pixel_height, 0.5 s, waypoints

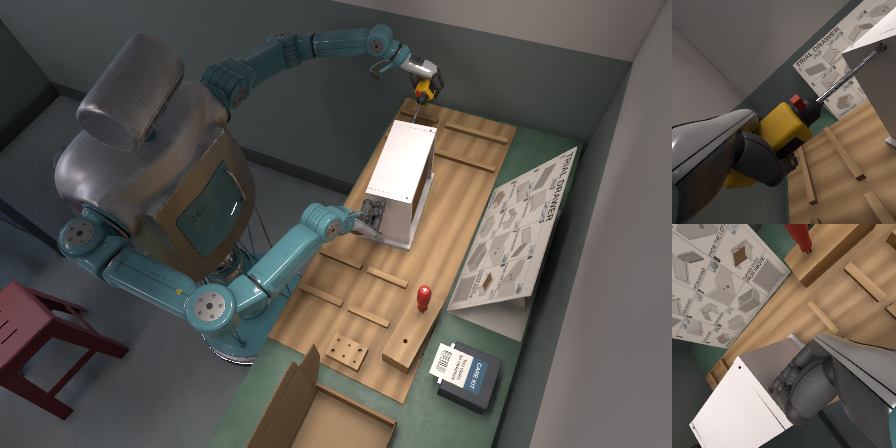R 11 951 627, 50 20 84, 20 92 -34, 0, tips 21 44 80, 18 46 124, 6 44 74. L 177 985 1021, 30 94 -16, -89 34 31, 0, tips 20 -42 120, 23 -51 115, 6 -39 102. Base. Camera 1172, -9 85 52, 99 11 0

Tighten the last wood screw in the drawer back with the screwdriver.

R381200222500499499500t500500500i499506502m500500500 L430096188501500499500t505468481i496516490m502511485 B500500500
